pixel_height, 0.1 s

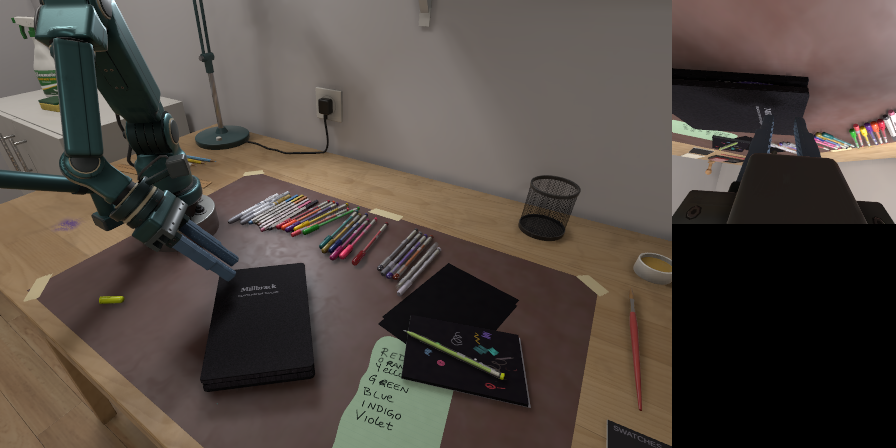R -175 377 453, 64 77 6, -9 0 100, 24. Camera 434, -1 56 83, 100 2 0

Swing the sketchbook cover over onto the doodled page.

R228267051
